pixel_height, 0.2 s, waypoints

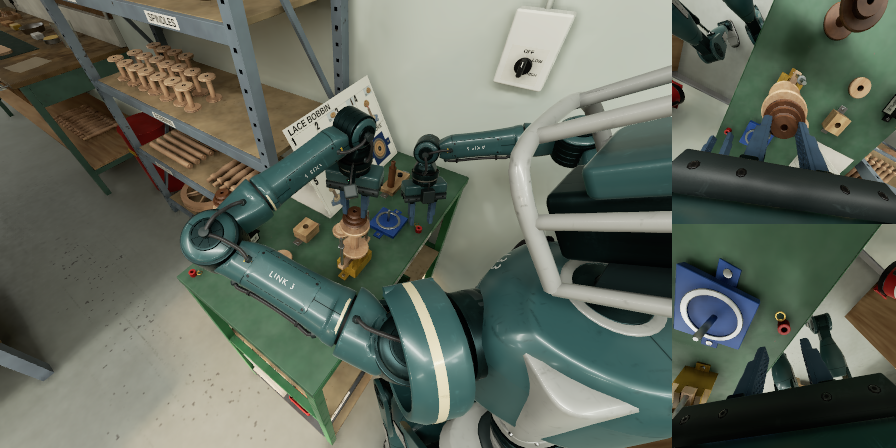R 214 653 594, 3 97 -25, 100 0 10, 42. L 22 498 490, 1 100 1, -94 1 34, 32. Base. Camera 711, -3 74 67, 100 4 0

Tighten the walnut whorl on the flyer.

R420218059 L354209212500499500516 B500500500
